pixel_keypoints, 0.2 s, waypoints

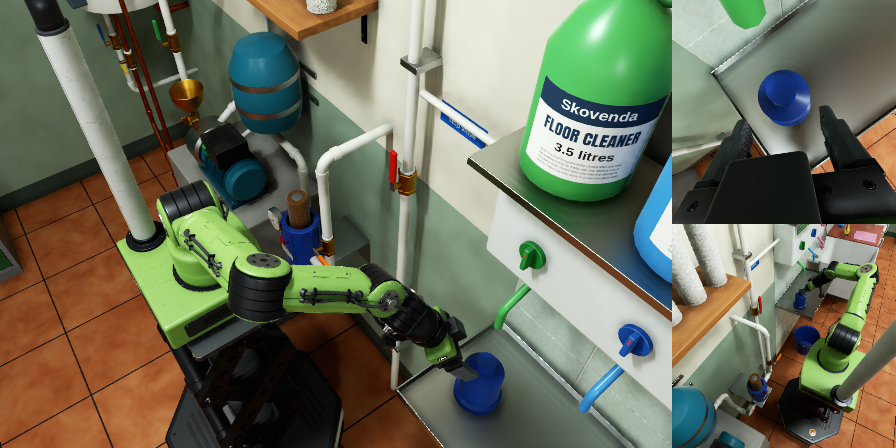R 244 252 1095, 60 49 64, 12 73 -67, 76. Camera 1371, -5 -67 -74

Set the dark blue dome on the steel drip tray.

R584653483608655485622722484
